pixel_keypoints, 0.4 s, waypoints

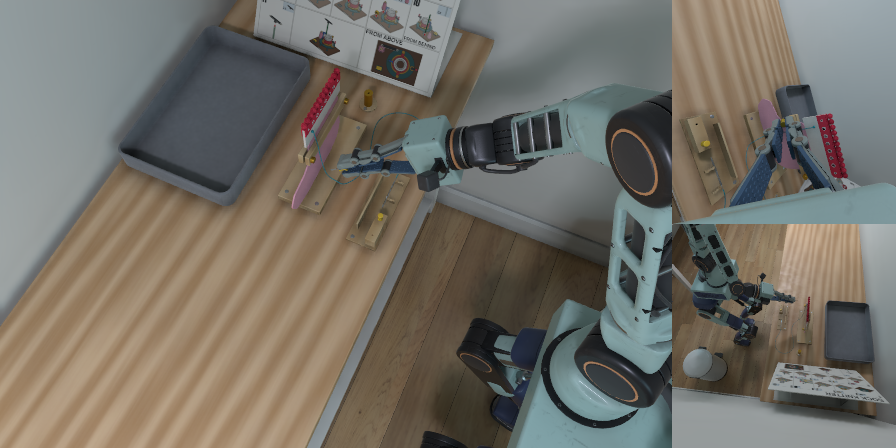R 27 -98 1035, -83 8 55, -49 -59 -64, 8. Base. Camera 1825, -3 -45 -89

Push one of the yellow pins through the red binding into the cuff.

R573423545508401514506391514 B500500500
